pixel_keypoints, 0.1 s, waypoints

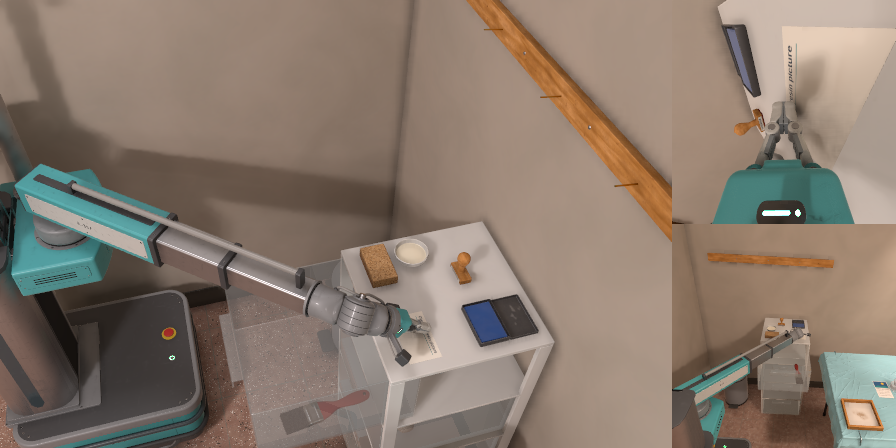R 199 234 1471, 81 22 55, -53 67 51, 0. Camera 1455, 1 -69 -73

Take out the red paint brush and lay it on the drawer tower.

R540645499585651498577661500
